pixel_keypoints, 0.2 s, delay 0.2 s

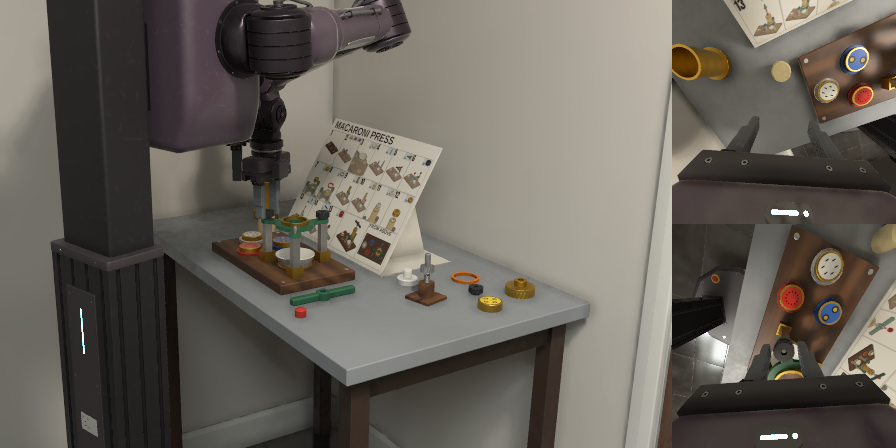R -145 -28 1812, -1 96 29, 53 -24 82, 38. L -233 -124 2025, -2 96 29, 9 29 -95, 70. Base. Camera 630, 2 -96 -29

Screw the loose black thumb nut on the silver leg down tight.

R430396500434484498428473501 L400346500 B500500500
